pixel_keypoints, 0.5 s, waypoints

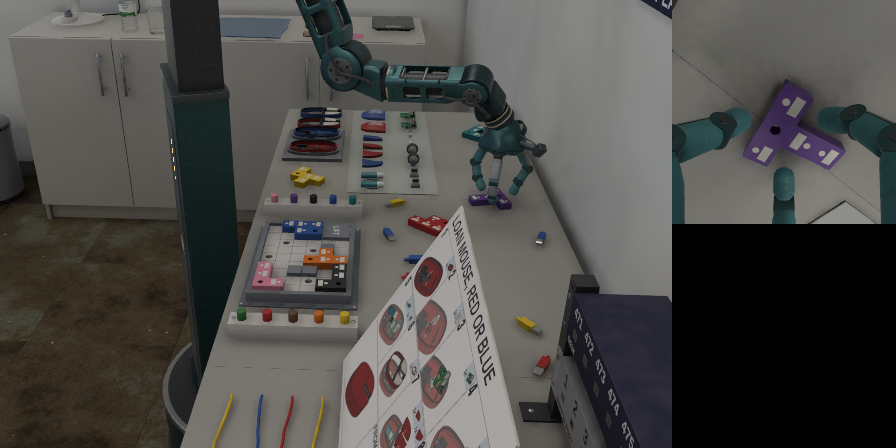R 339 -72 1535, -1 88 47, -99 8 -15, 59, tips 0 -38 152, 33 19 152, -33 19 152. Base. Camera 687, 0 -88 -47

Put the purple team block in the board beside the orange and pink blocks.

R665375502671452501645455503t500512500i488493499m512493499 B500500500
